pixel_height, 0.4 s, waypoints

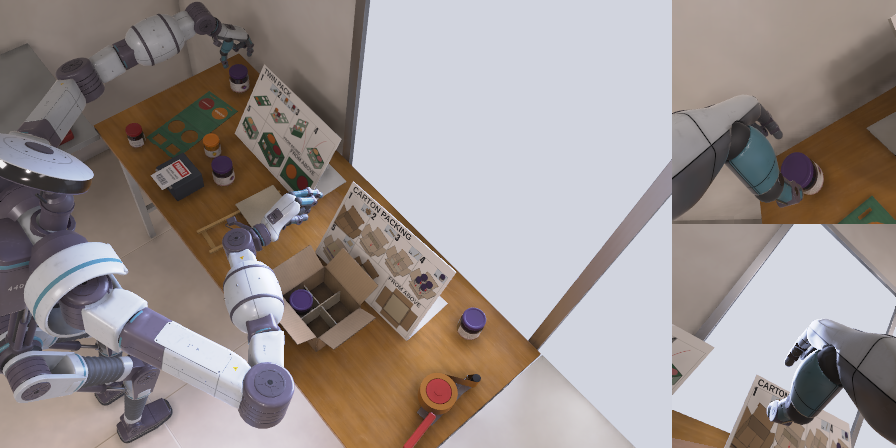R -4 1525 1028, 66 57 48, 46 -82 33, 44, tips 22 14 153, 21 102 155, 8 54 93. L -288 1667 1779, -1 100 0, -78 -1 -63, 56, tips 22 -6 153, 22 -110 155, 8 -54 93. Base. Camera 1828, 4 84 54, 100 -5 0

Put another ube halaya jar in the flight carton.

R309206303500500500501t499500500i500500500m500500499 L239072086500500500499t500500500i500500500m500500500 B500500500
